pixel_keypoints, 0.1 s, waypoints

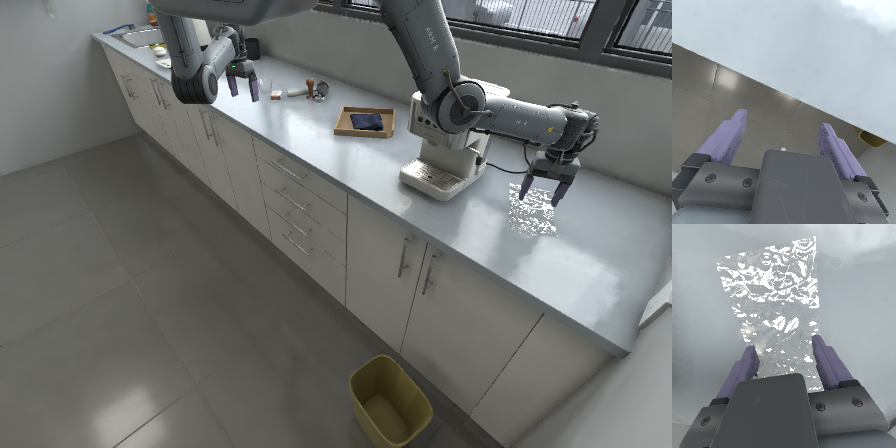R 554 -73 902, 0 75 66, 93 25 -28, 71. L -342 -482 1235, 1 75 67, 85 35 -40, 94. Base. Camera 1446, -1 -75 -67

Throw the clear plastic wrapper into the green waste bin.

R715412518679462517715473517 L402256500 B500500500
